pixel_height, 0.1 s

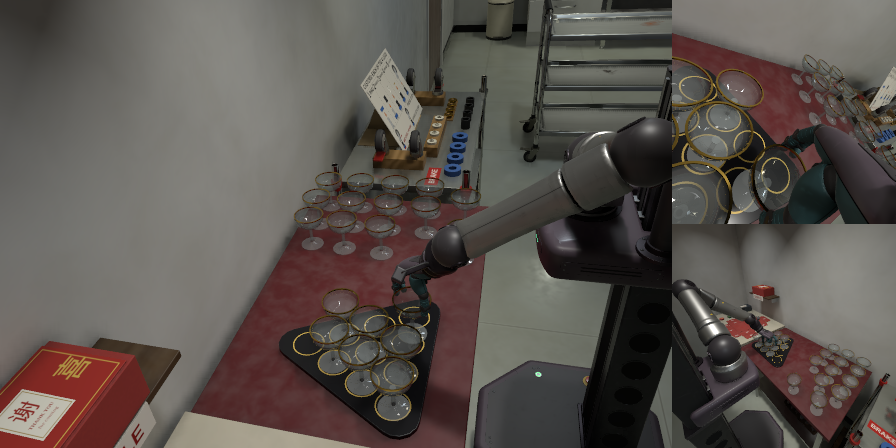R 89 825 911, 0 100 0, -48 0 88, 75, tips 15 4 124, 24 94 126, 6 93 125, -10 43 56, -22 42 51. Base. Camera 960, -5 56 83, 100 9 0

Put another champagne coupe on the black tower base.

R411301132500500500485t501520500i499491501m500489499r500499500l500500500
